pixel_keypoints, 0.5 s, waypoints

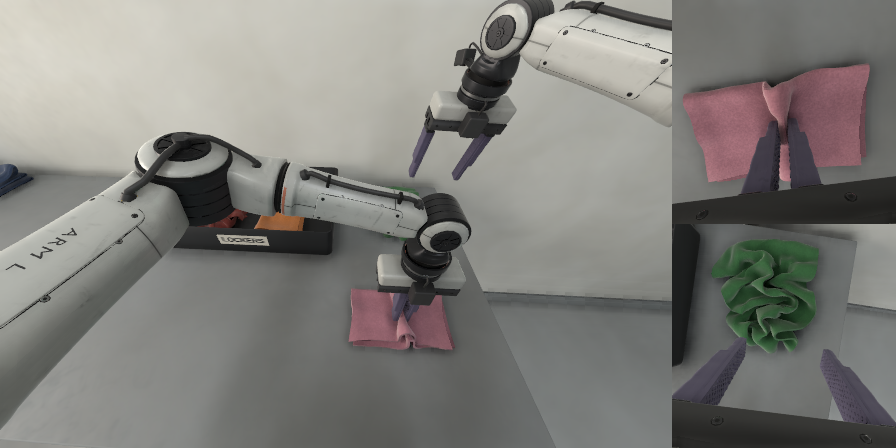R 228 -120 515, -4 54 84, 100 7 0, 91. L 136 187 468, 1 73 68, 100 4 -5, 10. Base. Head 6 43. Camera 475, 0 -73 -68

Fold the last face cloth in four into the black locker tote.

R624350502573418501621423501 L578581493570630494558630493 B499500500 E501500
